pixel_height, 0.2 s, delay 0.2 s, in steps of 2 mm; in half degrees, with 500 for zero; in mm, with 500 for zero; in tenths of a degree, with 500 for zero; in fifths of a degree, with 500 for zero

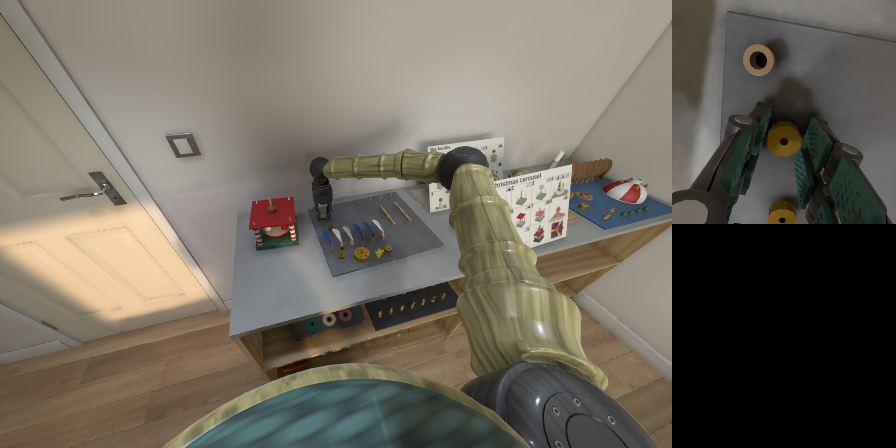R -57 655 777, 1 100 -1, 98 -1 19, 32. Base. Head -21 42. Camera 1487, 0 68 74, 100 0 0

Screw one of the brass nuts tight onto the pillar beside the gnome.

R322212421500499500468
